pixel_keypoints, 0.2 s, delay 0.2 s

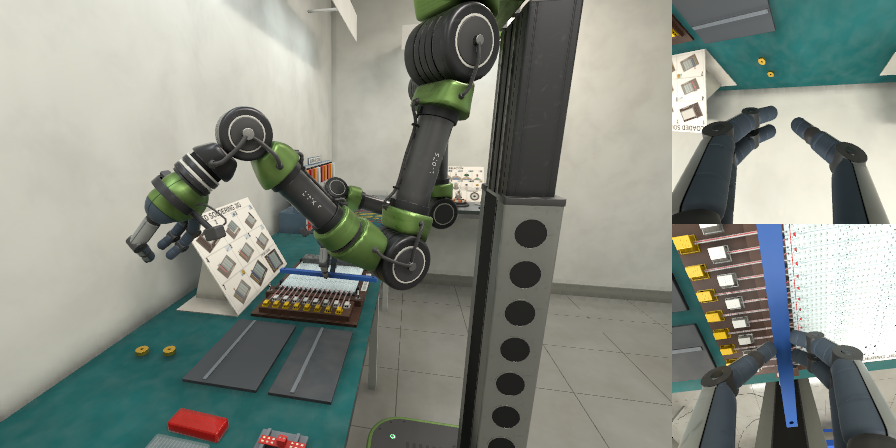R -26 140 1032, 0 97 25, 25 -24 94, 13, tips 0 -16 145, 12 14 147, -12 14 146. L -283 42 556, -52 68 52, -48 27 -83, 15, tips 0 17 145, 12 -16 146, -12 -16 146. Base. Camera 481, 0 -97 -24

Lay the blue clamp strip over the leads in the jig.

R475522496475582500477578489t500513495i500488495m500489496 L344458500311544496334532503t500500500i500500500m500500500 B500500500
